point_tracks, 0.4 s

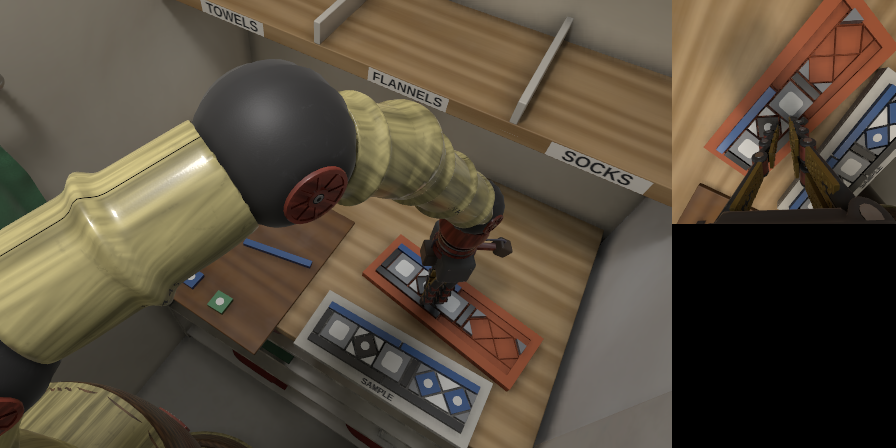R 184 128 880, -4 56 83, 4 83 -56, 17. Base. Camera 845, 3 -56 -83
0: (446.2, 259.0, 0.780)
1: (429.6, 281.3, 0.890)
2: (432.6, 298.7, 0.869)
base: (0.000, 0.000, 0.000)

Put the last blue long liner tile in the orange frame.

0: (404.4, 243.3, 0.781)
1: (393.9, 265.8, 0.892)
2: (394.3, 286.0, 0.868)
